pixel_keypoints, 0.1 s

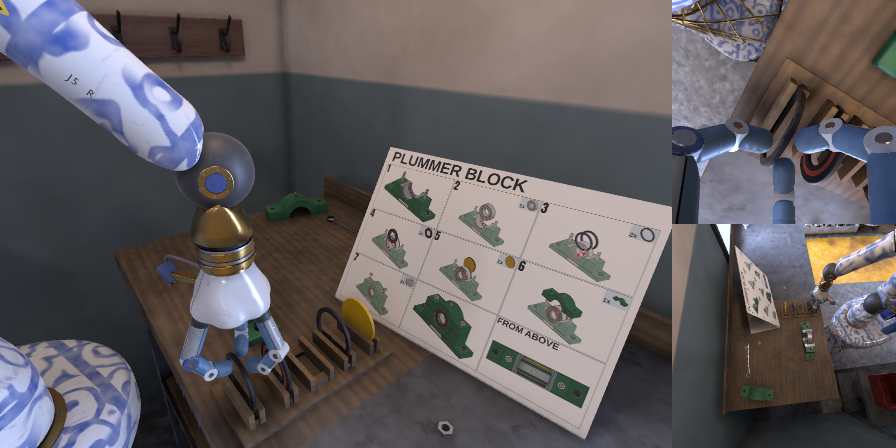R -120 176 476, -1 90 43, 78 -26 57, 20, tips 0 -18 133, 16 9 133, -15 9 133. Base. Camera 1292, 1 -90 -43

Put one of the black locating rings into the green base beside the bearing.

R394589500391718502417698497t500503500i498499500m502499500
